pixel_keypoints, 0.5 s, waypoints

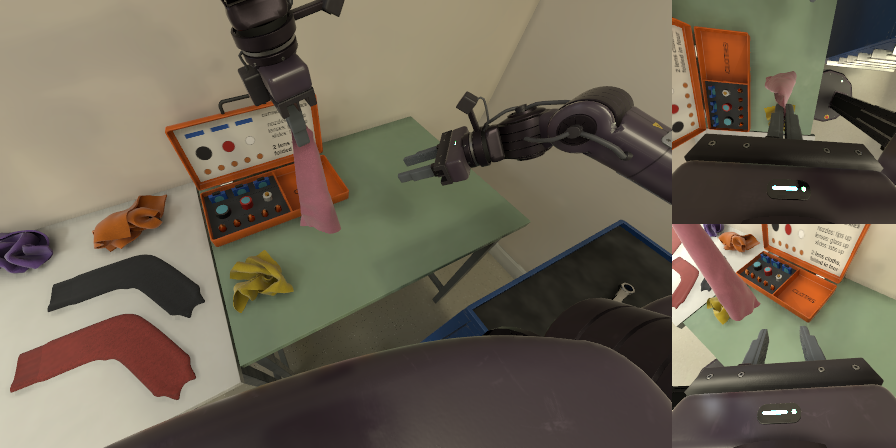R 155 -119 555, -73 12 67, 37 -76 54, 44. L -56 -139 402, 16 51 84, 44 73 -52, 2. Base. Head -16 54. Camera 640, 0 -58 -82

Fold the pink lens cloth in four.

R637391516573430503578401504 L437244500466371503462362497 B500500500 E500500
